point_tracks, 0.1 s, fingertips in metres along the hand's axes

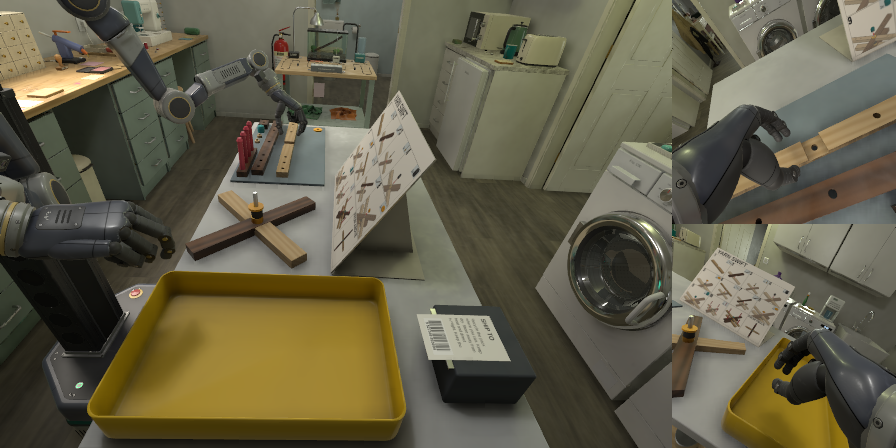R -258 39 469, 32 51 80, 91 -41 -11, 12, tips 15 33 124, 24 60 126, 6 60 125, -10 40 66, -21 39 60. L -160 -323 1151, -6 93 37, -100 -4 -6, 45, tips 15 -17 124, 24 -76 125, 6 -77 125, -10 -40 66, -21 -39 60. Base. Camera 1276, 6 -81 -58
0: (73.2, 203.2, 0.374)
1: (144.3, 254.7, 0.471)
2: (163.5, 245.7, 0.467)
3 thumb: (0.015, 0.033, 0.124)
4 index: (0.024, 0.060, 0.126)
5 middle: (0.006, 0.060, 0.125)
6 ring: (-0.010, 0.040, 0.066)
7 little: (-0.021, 0.039, 0.060)
10: (289.4, 93.5, 1.106)
11: (279.8, 129.8, 1.149)
12: (298.4, 130.9, 1.153)
13 thumb: (0.015, -0.017, 0.124)
14 index: (0.024, -0.076, 0.125)
15 middle: (0.006, -0.077, 0.125)
16 ring: (-0.010, -0.040, 0.066)
17 little: (-0.021, -0.039, 0.060)
base: (0.000, 0.000, 0.000)

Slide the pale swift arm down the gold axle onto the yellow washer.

0: (73.3, 203.2, 0.374)
1: (144.4, 254.6, 0.471)
2: (163.7, 245.6, 0.468)
4 index: (0.023, 0.060, 0.125)
6 ring: (-0.010, 0.040, 0.067)
10: (289.2, 100.1, 1.113)
11: (279.7, 136.0, 1.156)
12: (298.0, 137.1, 1.160)
13 thumb: (0.015, -0.016, 0.124)
15 middle: (0.006, -0.076, 0.125)
16 ring: (-0.011, -0.040, 0.066)
